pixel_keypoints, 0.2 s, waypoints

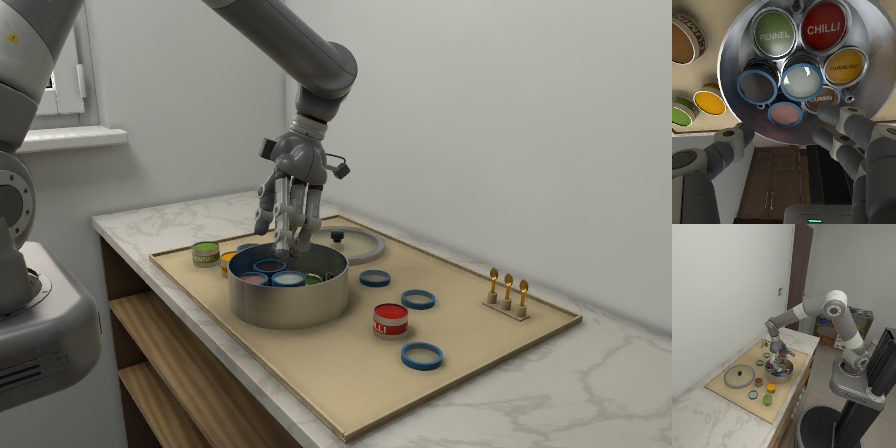R -110 16 923, -35 92 19, 43 33 -84, 67, tips 0 -46 176, 30 44 178, 0 44 178, -30 124 158. Base. Camera 1300, 1 -95 -32

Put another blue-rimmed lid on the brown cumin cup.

R503400545475493531517508559t500499500i500500500m500500500r500502498 B500500500
